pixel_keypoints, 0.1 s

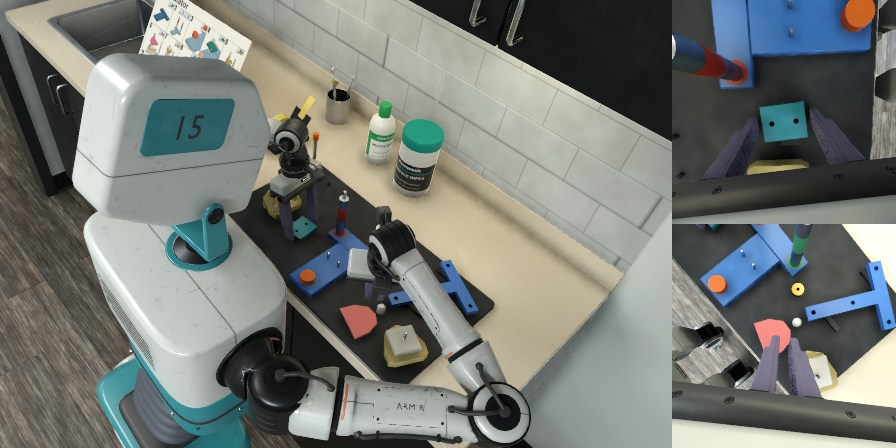R 79 140 1165, -5 43 90, 99 12 0, 14. L -86 4 1422, 4 76 64, -66 51 -56, 74. Base. Camera 1073, 9 -68 -73

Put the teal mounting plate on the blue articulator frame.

R545571500 L461443500455513504476490496 B500500500
